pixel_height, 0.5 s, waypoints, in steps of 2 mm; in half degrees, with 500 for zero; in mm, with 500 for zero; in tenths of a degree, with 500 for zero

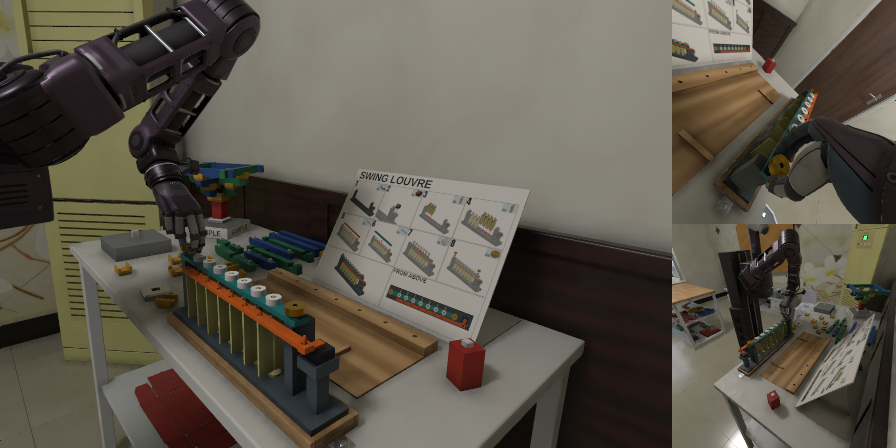R -263 214 708, 0 100 0, 71 0 -70, 29, tips 13 18 104, 20 60 105, 5 61 105, -8 34 55, -18 33 50. Base. Camera 1143, 1 23 97, 100 -2 0

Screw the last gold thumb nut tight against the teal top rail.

R187244465500515500489t500502500i500490501m500492500r500500500l500500499 B500500500
